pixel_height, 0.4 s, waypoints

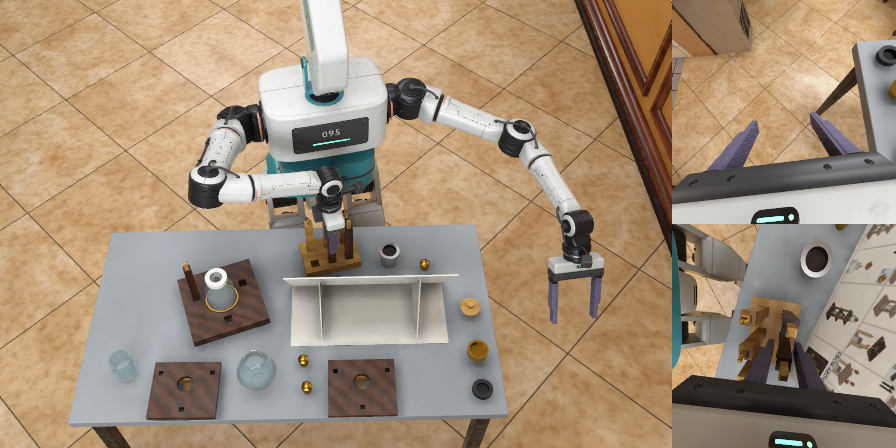R -46 1545 1145, 0 100 0, 27 0 -96, 36. L 585 1584 929, 7 86 -50, -99 0 -14, 96. Base. Camera 1655, -2 79 62, 100 2 0

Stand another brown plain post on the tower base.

R331243105500500500500 L573314071 B500500500
